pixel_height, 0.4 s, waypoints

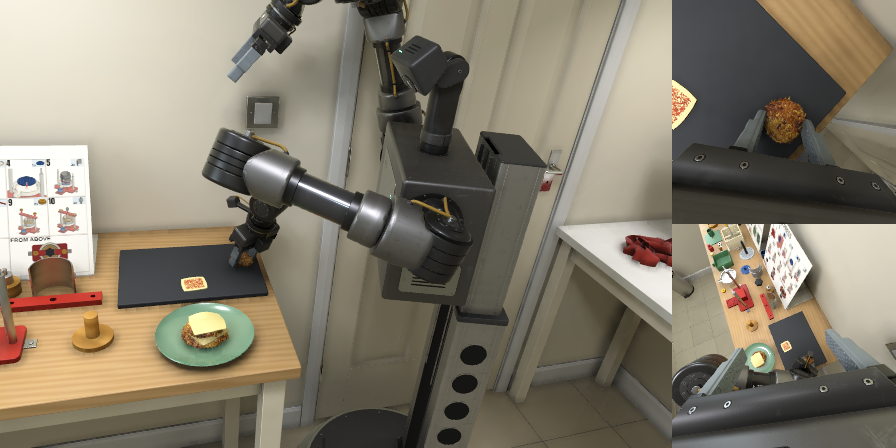R -166 264 1114, -62 78 -4, -10 -3 99, 110. L -148 751 1186, -30 92 27, 66 0 75, 50. Base. Camera 778, 5 47 88, 99 -11 0

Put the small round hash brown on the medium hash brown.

R235065514500500499500 L241256025492500491499 B500500500
